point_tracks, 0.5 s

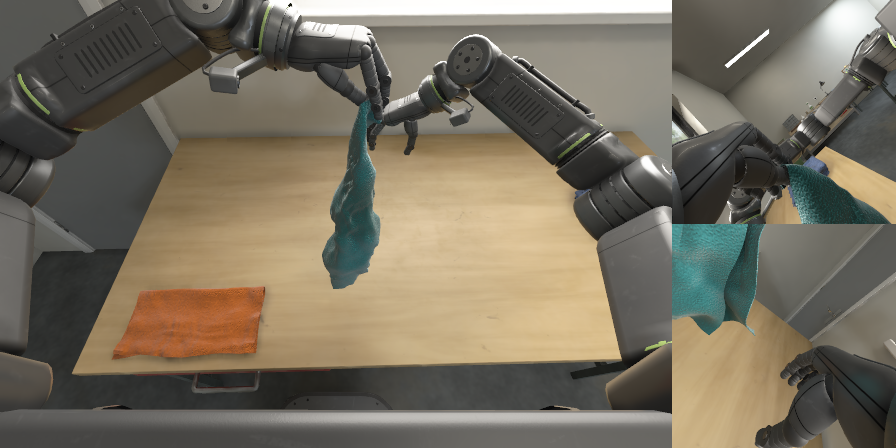R 113 -160 587, -5 57 82, -98 -20 8, 60, tips 13 3 105, 18 75 105, 3 75 105, -10 76 102, -23 75 92. L 47 -139 341, 57 55 61, -81 22 55, 0, tips 10 -38 105, 18 -42 106, 3 -41 106, -11 -38 102, -24 -40 92. Base. Head 0 54. Camera 1449, 0 -58 -82
0: (403.2, 91.4, 0.488)
1: (408.1, 149.6, 0.584)
2: (370.3, 142.9, 0.590)
3: (0.013, 0.003, 0.105)
4: (0.018, 0.075, 0.105)
5: (0.003, 0.075, 0.105)
6: (-0.010, 0.076, 0.102)
7: (-0.023, 0.075, 0.092)
10: (313.1, 7.5, 0.267)
11: (366.5, 112.3, 0.346)
12: (381.1, 105.0, 0.335)
13: (0.010, -0.038, 0.105)
14: (0.018, -0.042, 0.106)
15: (0.003, -0.041, 0.106)
16: (-0.011, -0.038, 0.102)
17: (-0.024, -0.040, 0.092)
base: (0.000, 0.000, 0.000)
head: (0.001, 0.950)

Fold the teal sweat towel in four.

0: (403.2, 91.4, 0.488)
1: (408.0, 149.6, 0.584)
2: (370.3, 142.9, 0.590)
4: (0.018, 0.076, 0.105)
5: (0.003, 0.076, 0.105)
7: (-0.023, 0.077, 0.091)
10: (313.1, 7.4, 0.267)
11: (366.6, 112.2, 0.346)
12: (381.2, 105.0, 0.335)
13: (0.018, -0.076, 0.082)
14: (0.015, -0.020, 0.094)
15: (0.005, -0.029, 0.099)
16: (-0.011, -0.039, 0.102)
17: (-0.024, -0.039, 0.092)
